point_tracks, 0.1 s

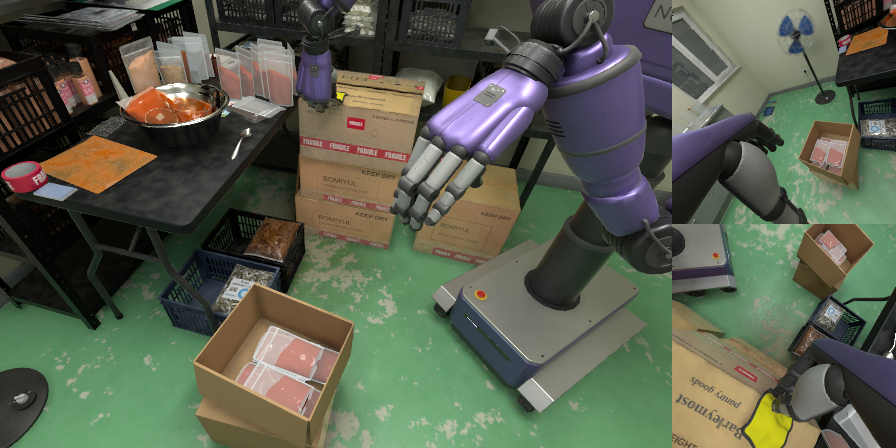R -15 -501 1403, 22 -1 98, -23 97 6, 0, tips 26 69 219, 37 94 221, 7 91 219, -22 88 213, -48 92 192. L 210 -64 707, -3 73 68, 87 -32 38, 168, tips 26 19 216, 37 -182 218, 7 -183 219, -22 -184 213, -49 -181 180. Camera 1402, 3 -73 -68
0: (323.9, 86.3, 1.286)
1: (331.8, 94.9, 1.402)
2: (330.7, 99.8, 1.403)
3: (0.026, 0.069, 0.219)
4: (0.037, 0.094, 0.221)
5: (0.007, 0.091, 0.219)
6: (-0.022, 0.088, 0.213)
7: (-0.048, 0.092, 0.192)
10: (455.1, 137.9, 0.625)
11: (472.9, 178.6, 0.743)
12: (402.6, 205.6, 0.671)
13: (0.026, 0.019, 0.216)
14: (0.037, -0.182, 0.218)
15: (0.007, -0.183, 0.219)
16: (-0.022, -0.184, 0.213)
17: (-0.049, -0.181, 0.180)

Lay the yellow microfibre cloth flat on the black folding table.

0: (322.7, 75.8, 1.253)
1: (331.2, 89.2, 1.370)
2: (329.8, 94.0, 1.369)
3: (0.027, 0.083, 0.215)
4: (0.036, 0.083, 0.217)
5: (0.007, 0.088, 0.218)
6: (-0.022, 0.089, 0.213)
10: (455.5, 137.8, 0.625)
11: (473.1, 178.7, 0.742)
12: (402.8, 205.5, 0.670)
